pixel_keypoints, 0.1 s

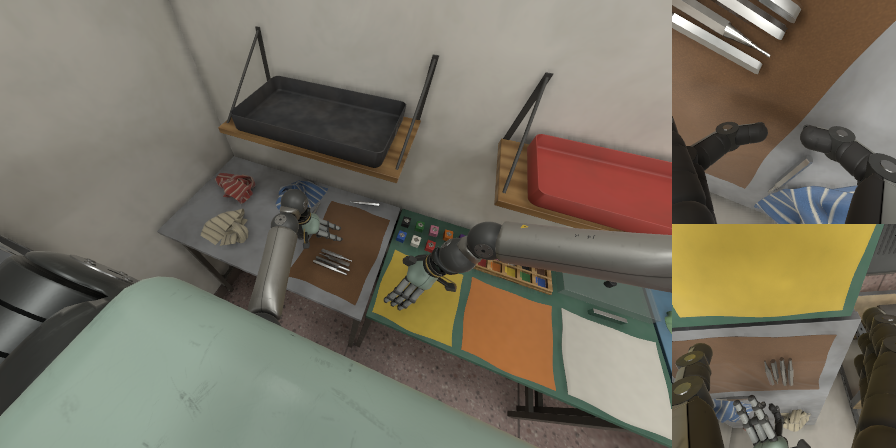R 196 171 735, -32 43 84, -39 75 -53, 126, tips 0 -75 145, 23 74 147, 0 74 147, -23 74 147. L -84 48 899, 15 47 87, -99 10 11, 26, tips 0 22 129, 23 -100 132, 0 -21 131, -23 -96 135. Base. Head 23 54. Camera 806, 0 -58 -82

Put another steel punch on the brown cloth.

R588566500 L465486519468510518480510514t500500501i500497497m500500500r500496496 B500500500 E499500
